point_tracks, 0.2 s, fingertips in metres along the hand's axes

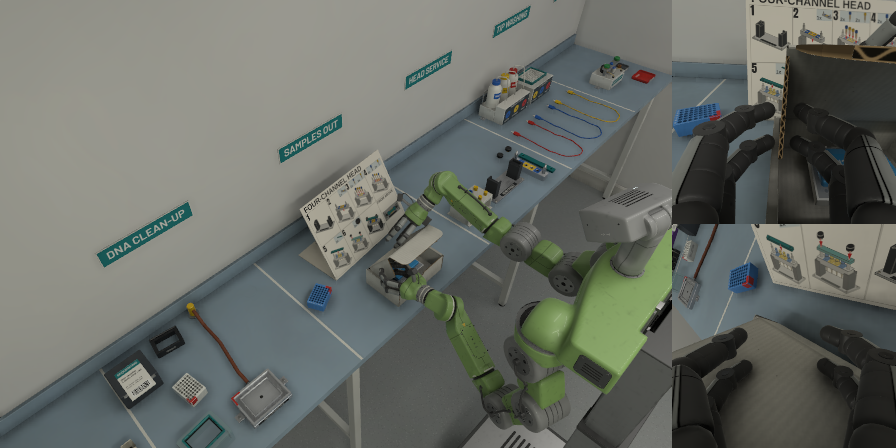R 202 49 1757, -61 73 31, 21 -22 95, 68, tips 18 -42 147, 18 42 147, -18 42 147, -18 -42 147. L 169 159 1678, -66 -37 65, 73 -52 44, 17, tips 19 16 147, 18 -16 146, -18 -17 146, -18 14 146. Base. Camera 1429, -5 -70 -71
0: (416.2, 211.7, 1.720)
1: (391.9, 240.5, 1.715)
2: (394.6, 234.2, 1.799)
3 thumb: (0.018, -0.042, 0.147)
4 index: (0.018, 0.042, 0.147)
5 middle: (-0.018, 0.042, 0.147)
6 ring: (-0.018, -0.042, 0.147)
10: (413.9, 287.4, 1.600)
11: (389.9, 267.9, 1.686)
12: (382.3, 274.1, 1.670)
13 thumb: (0.019, 0.016, 0.147)
14 index: (0.018, -0.016, 0.146)
15 middle: (-0.018, -0.017, 0.146)
16 ring: (-0.018, 0.014, 0.146)
base: (0.000, 0.000, 0.000)

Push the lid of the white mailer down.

0: (416.0, 212.5, 1.720)
1: (391.7, 241.3, 1.714)
2: (394.4, 234.9, 1.799)
4 index: (0.018, 0.043, 0.147)
5 middle: (-0.018, 0.043, 0.147)
6 ring: (-0.018, -0.044, 0.147)
10: (414.2, 287.5, 1.599)
11: (390.2, 268.0, 1.686)
12: (382.5, 274.2, 1.669)
13 thumb: (0.019, 0.017, 0.147)
15 middle: (-0.018, -0.016, 0.146)
16 ring: (-0.018, 0.016, 0.146)
